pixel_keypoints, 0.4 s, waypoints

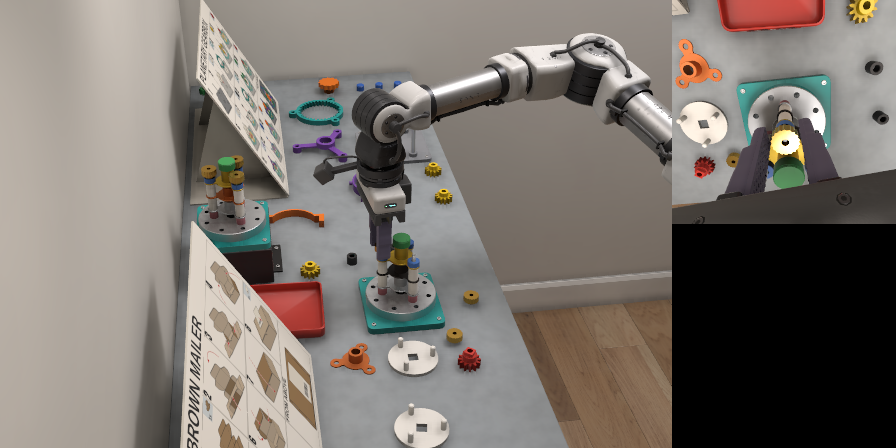R 69 32 1427, 2 83 55, -23 -53 81, 29. Base. Camera 1740, -3 -83 -55

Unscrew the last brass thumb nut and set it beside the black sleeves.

R543429502537534508550520496 B500500500
